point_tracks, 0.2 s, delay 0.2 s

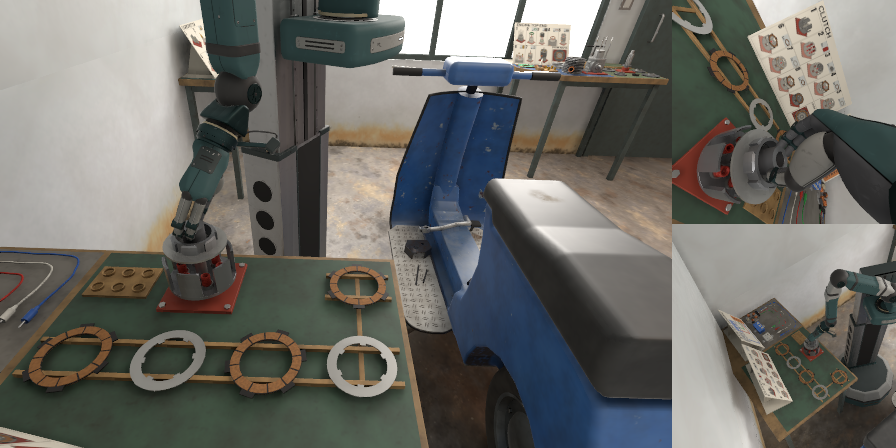R -242 0 631, -40 75 53, -11 54 -84, 29, tips 15 25 124, 21 70 125, 5 69 127. Base. Camera 499, 3 -83 -55
0: (207.7, 164.7, 0.567)
1: (198.7, 215.7, 0.652)
2: (186.1, 231.3, 0.610)
3: (0.015, 0.025, 0.124)
4: (0.021, 0.070, 0.125)
5: (0.005, 0.069, 0.127)
base: (0.000, 0.000, 0.000)

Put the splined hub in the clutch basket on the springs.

0: (205.8, 164.9, 0.569)
1: (197.5, 219.8, 0.646)
2: (187.8, 230.0, 0.618)
3: (0.016, 0.058, 0.112)
4: (0.020, 0.056, 0.121)
5: (0.005, 0.048, 0.117)
